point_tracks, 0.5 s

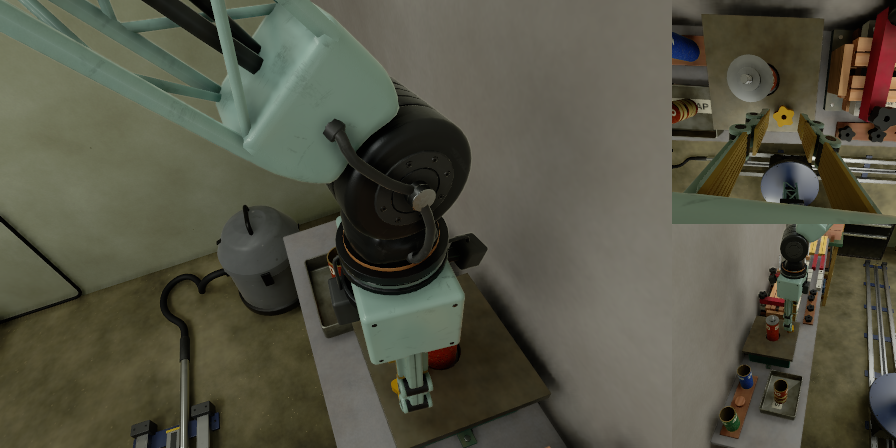R 88 188 491, 17 69 70, 17 68 -71, 52. Base. Camera 659, -17 -69 -70
0: (399.0, 322.6, 0.407)
1: (396.2, 345.4, 0.517)
2: (413.1, 399.2, 0.466)
base: (0.000, 0.000, 0.000)

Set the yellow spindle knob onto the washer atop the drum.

0: (400.4, 336.1, 0.427)
1: (397.8, 356.3, 0.536)
2: (413.4, 406.7, 0.487)
